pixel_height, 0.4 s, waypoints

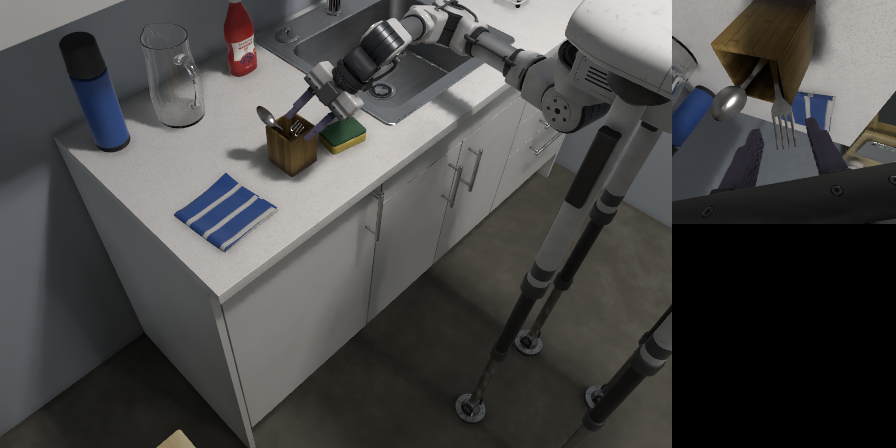R -57 763 902, -68 72 -17, 66 49 -56, 46. Camera 909, 1 77 64, 100 -2 0

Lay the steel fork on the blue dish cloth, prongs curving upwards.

R299124143500500500460
